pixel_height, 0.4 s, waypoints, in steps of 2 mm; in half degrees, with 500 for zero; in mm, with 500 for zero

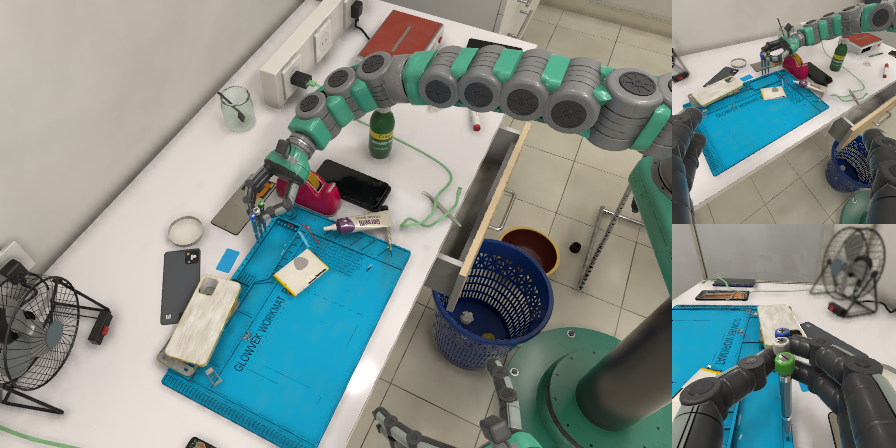R -158 828 615, -49 24 -84, -87 -9 48, 4, tips 0 -12 146, 12 10 147, -12 9 147. L 117 620 193, -36 47 81, 90 -3 43, 126, tips 0 75 145, 12 -74 147, -12 -74 147. Camera 1681, -1 82 58, 100 1 0

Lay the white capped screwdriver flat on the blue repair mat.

R256208431500500500496t500507497i500494497m500495498 L441395531
